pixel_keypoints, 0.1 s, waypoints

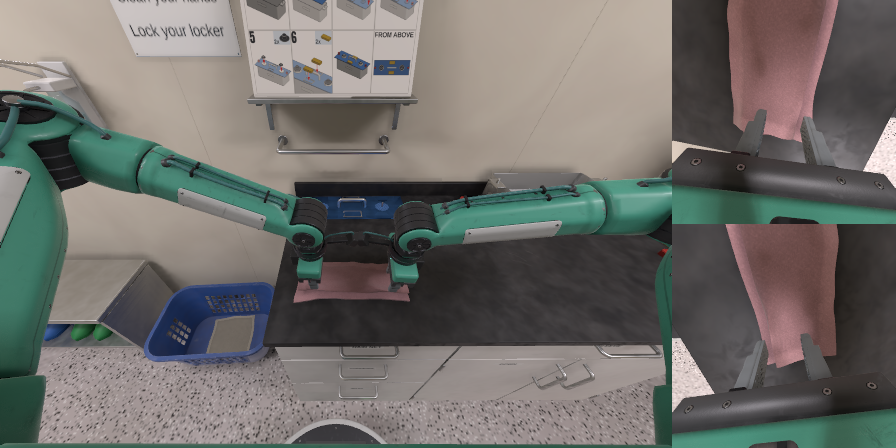R 142 139 566, -1 64 77, 5 -77 64, 41. L -53 133 572, 0 65 76, -5 76 -65, 41. Base. Head 0 41. Camera 537, 0 -75 -66

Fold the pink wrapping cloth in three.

R565546512555600513552566511 L475542512477596512480563511 B500500500 E502500
